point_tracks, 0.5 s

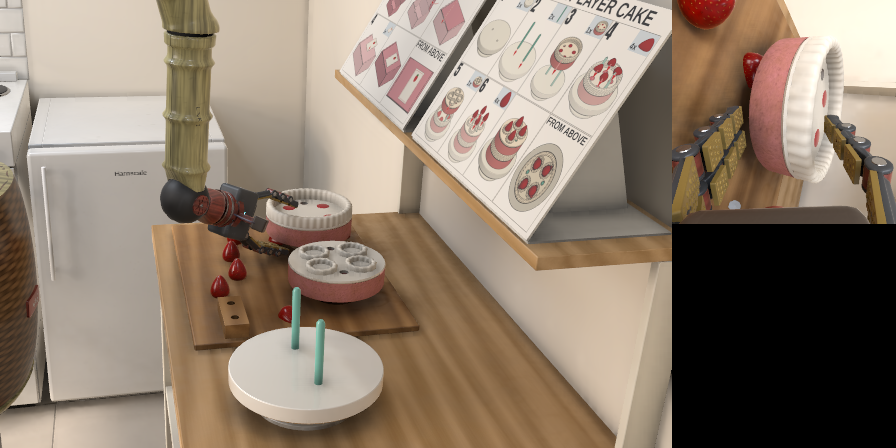R -104 3 1699, 54 16 83, 31 -95 -2, 80. Base. Camera 1611, 4 -92 -38
0: (242.6, 213.9, 1.599)
1: (273.4, 248.7, 1.699)
2: (289.3, 200.0, 1.698)
base: (0.000, 0.000, 0.000)

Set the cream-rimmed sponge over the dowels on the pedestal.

0: (249.3, 225.9, 1.623)
1: (285.7, 247.7, 1.729)
2: (294.9, 198.9, 1.710)
